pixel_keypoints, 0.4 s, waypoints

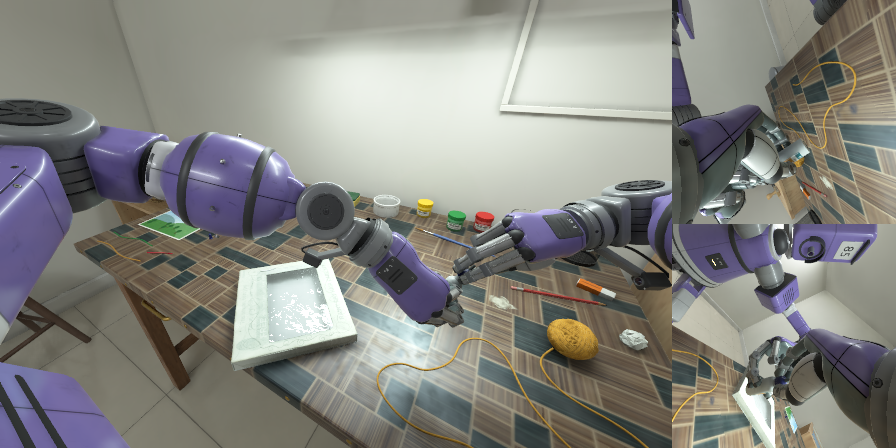R 188 69 369, -67 49 56, -72 -23 -65, 10, tips 15 33 124, 24 57 125, 7 58 126, -10 43 56. L 157 106 388, 73 22 65, -37 -67 64, 17, tips 16 -29 124, 24 -62 125, 8 -61 124, -10 -43 56. Camera 1154, 0 -87 -50

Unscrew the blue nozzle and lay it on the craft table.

R740541464634574490629571508t500511496i499494498m499495497r500499500 L549569542595570510598592552t502471488i498511496m497516492r500500500
